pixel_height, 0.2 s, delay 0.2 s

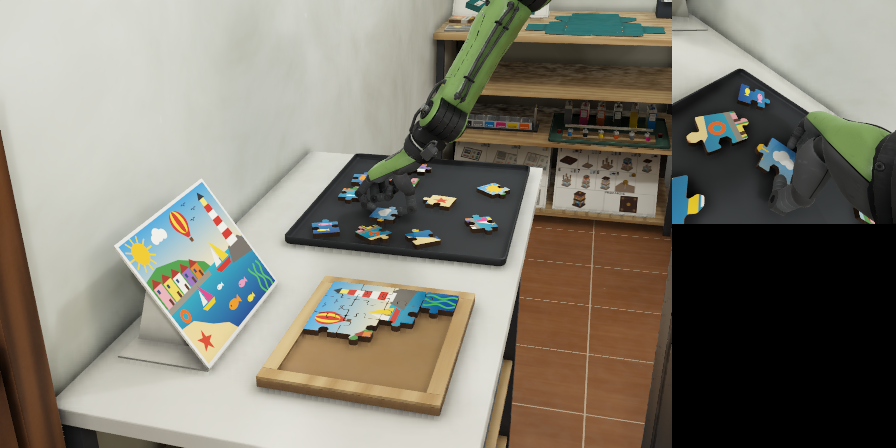R 80 615 1434, 0 100 0, -92 0 38, 27, tips 16 18 107, 16 76 108, 6 44 67, -10 41 59. Base. Camera 623, -1 40 91, 100 3 0

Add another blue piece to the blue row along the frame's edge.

R386206023500500500485t500509498i502491497m500500497r500501498 B500500500
